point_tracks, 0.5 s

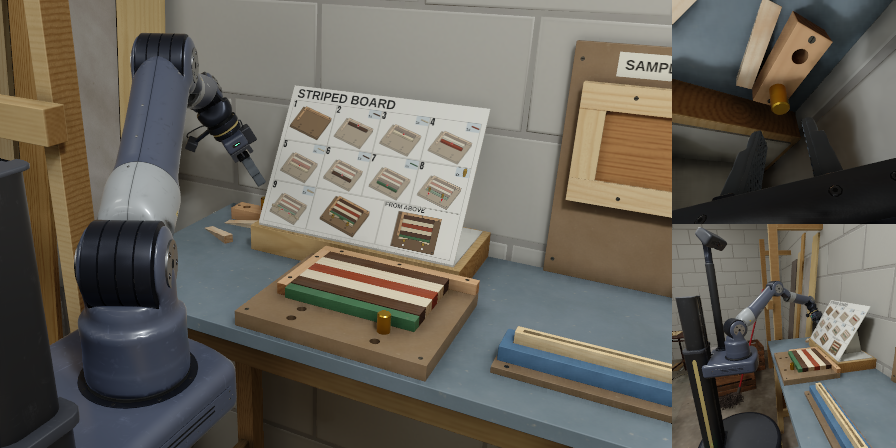R -177 -106 1557, 46 75 47, -30 -36 88, 37. Base. Camera 601, 2 -93 -38
0: (227.6, 132.1, 1.501)
1: (258.7, 179.6, 1.532)
2: (253.5, 171.9, 1.582)
base: (0.000, 0.000, 0.000)

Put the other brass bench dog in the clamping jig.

0: (237.4, 158.0, 1.531)
1: (267.7, 204.2, 1.561)
2: (262.3, 196.0, 1.612)
